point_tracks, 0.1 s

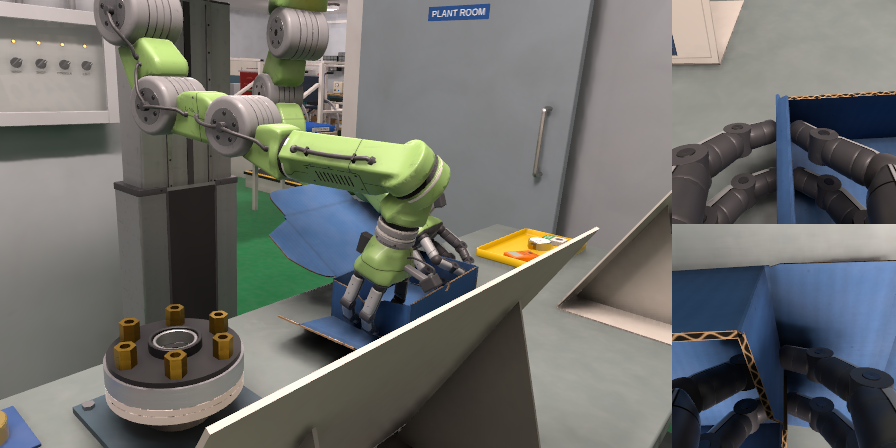R 48 153 825, -24 87 43, -65 18 -73, 0, tips 18 -10 144, 18 3 142, -18 6 143, -18 -7 143. L 225 96 973, 60 74 -31, -66 24 -71, 4, tips 19 10 144, 18 -10 144, -18 -8 143, -18 12 144. Base. Camera 1269, 5 -96 -27
0: (387.0, 255.8, 0.774)
1: (369.5, 318.9, 0.833)
2: (361.7, 323.0, 0.818)
3: (0.018, -0.010, 0.144)
4: (0.018, 0.003, 0.142)
5: (-0.018, 0.006, 0.143)
6: (-0.018, -0.007, 0.143)
10: (415.3, 226.9, 1.010)
11: (454.1, 277.2, 0.964)
12: (460.7, 273.1, 0.981)
13: (0.019, 0.010, 0.144)
14: (0.018, -0.010, 0.144)
15: (-0.018, -0.008, 0.143)
16: (-0.018, 0.012, 0.144)
base: (0.000, 0.000, 0.000)

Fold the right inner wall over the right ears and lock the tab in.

0: (383.7, 263.8, 0.779)
1: (365.2, 325.4, 0.838)
2: (357.3, 329.4, 0.823)
3: (0.018, 0.010, 0.134)
4: (0.018, -0.021, 0.126)
5: (-0.018, -0.021, 0.126)
6: (-0.018, 0.022, 0.125)
10: (413.4, 233.1, 1.016)
11: (453.6, 281.9, 0.969)
12: (459.2, 278.4, 0.983)
13: (0.018, 0.001, 0.140)
14: (0.018, 0.007, 0.136)
15: (-0.018, 0.005, 0.137)
16: (-0.018, -0.005, 0.137)
